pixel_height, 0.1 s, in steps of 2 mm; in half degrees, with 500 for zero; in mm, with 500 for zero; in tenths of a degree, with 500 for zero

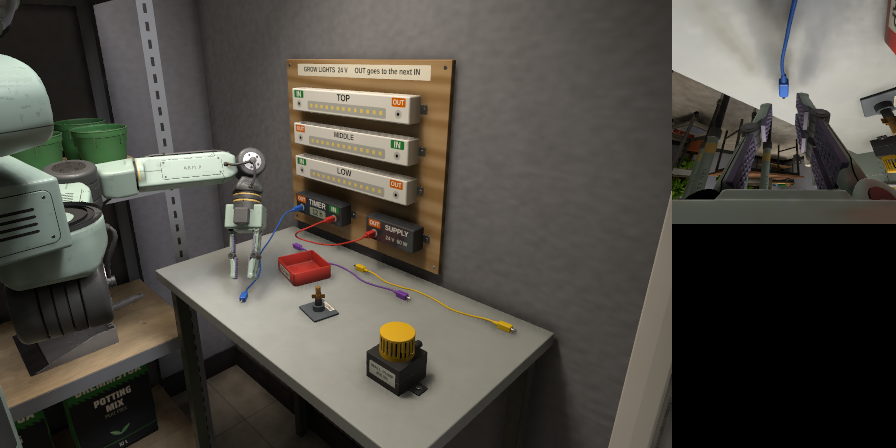R -215 458 930, -3 85 -52, 100 0 -7, 28. Base. Camera 1323, -1 35 94, 100 2 0

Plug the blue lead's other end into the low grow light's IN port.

R243274427501500501500 B500500500
